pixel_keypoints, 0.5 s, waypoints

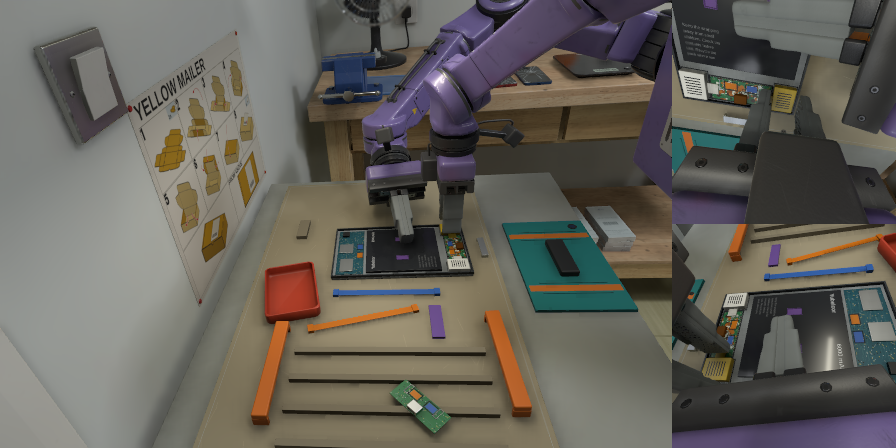R 111 14 706, 11 86 -50, -99 12 0, 0. L 185 -9 721, 10 83 55, 7 -56 83, 29. Base. Camera 449, -10 -83 -55

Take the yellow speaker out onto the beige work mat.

R556423501574512501561515502 L615396507
